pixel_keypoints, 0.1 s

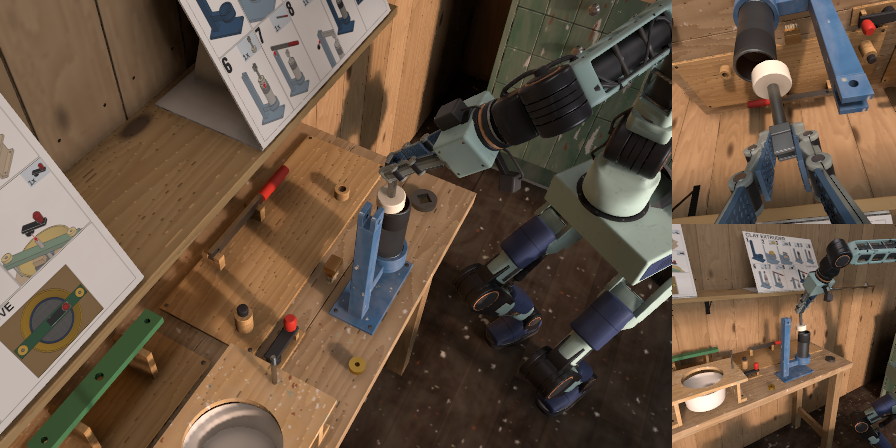R 93 -90 978, -59 19 78, -44 74 -51, 19. Base. Camera 999, 5 -64 -77

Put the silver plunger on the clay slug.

R621383497567408494562422505 B500500500
